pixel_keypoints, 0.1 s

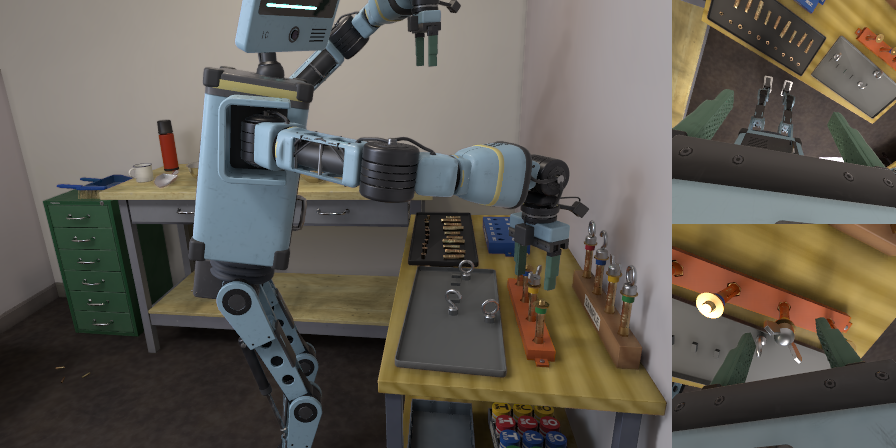R 400 105 1004, 5 95 31, 38 27 -89, 71. L 239 -431 1324, 7 95 32, 10 31 -95, 110. Base. Camera 558, -6 -95 -31

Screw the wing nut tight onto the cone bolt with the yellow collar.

R700492500674568489719585512 L588184500 B500500500
